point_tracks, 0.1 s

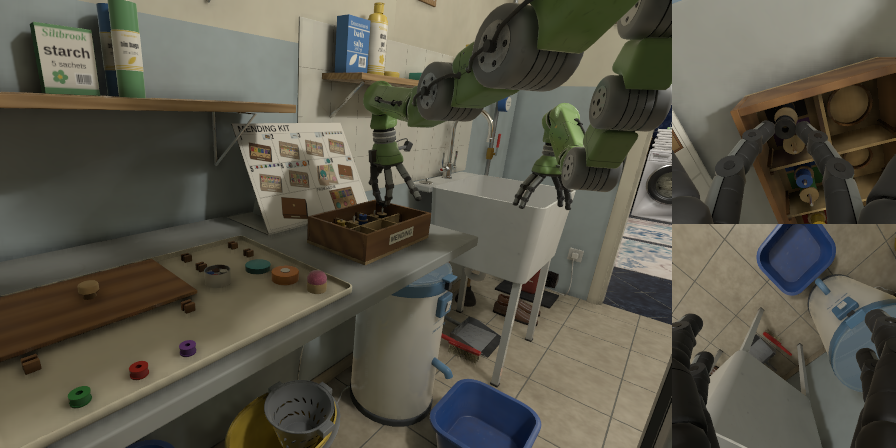R 639 -63 1177, -5 95 30, -100 -2 -9, 126, tips 18 -74 147, 18 74 147, -18 74 147, -18 -74 147. L 142 -78 1044, 10 92 37, 50 28 -82, 126, tips 18 103 129, 18 -103 128, -18 -16 154, -18 19 154. Base. Camera 331, 5 -95 -31
0: (549.6, 164.2, 1.140)
1: (563.2, 203.5, 1.183)
2: (518.6, 202.1, 1.170)
3: (0.018, -0.074, 0.147)
4: (0.018, 0.074, 0.147)
5: (-0.018, 0.074, 0.147)
6: (-0.018, -0.074, 0.147)
10: (384.2, 151.5, 0.999)
11: (403.8, 200.9, 0.984)
12: (371.4, 189.3, 1.104)
13: (0.018, 0.103, 0.129)
14: (0.018, -0.103, 0.128)
15: (-0.018, -0.016, 0.154)
16: (-0.018, 0.019, 0.154)
base: (0.000, 0.000, 0.000)

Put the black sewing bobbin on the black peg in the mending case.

0: (549.6, 164.1, 1.140)
1: (563.2, 203.4, 1.183)
2: (518.6, 202.0, 1.170)
10: (384.3, 152.8, 0.999)
11: (403.9, 202.2, 0.984)
12: (371.4, 190.5, 1.104)
15: (-0.018, -0.014, 0.153)
16: (-0.018, 0.017, 0.154)
